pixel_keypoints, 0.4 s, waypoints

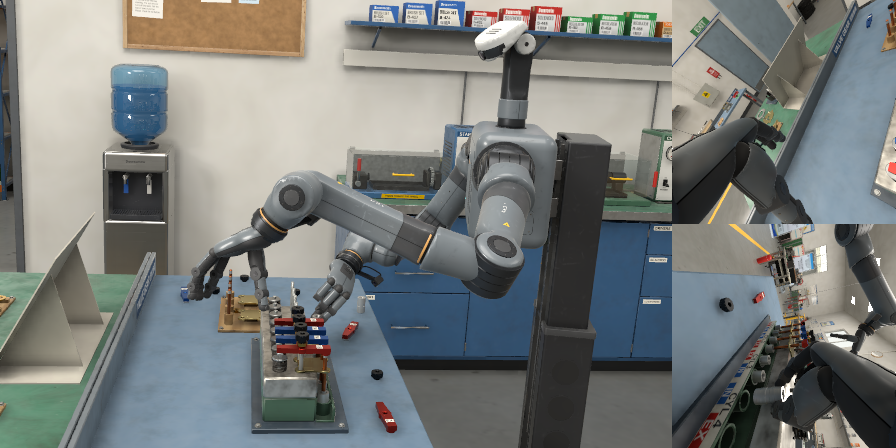R -41 206 1791, -67 74 -6, 13 4 -99, 7, tips 16 29 123, 25 61 125, 6 44 63, -13 42 56. L -178 127 1382, -12 99 7, 92 14 -36, 96, tips 17 13 122, 29 -106 123, 6 -107 125, -18 -107 121. Base. Camera 719, 5 -97 -23

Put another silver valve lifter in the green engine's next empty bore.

R513584502477643499479645503t502510498i499490497m500500500r500500500 L405506500 B500500500
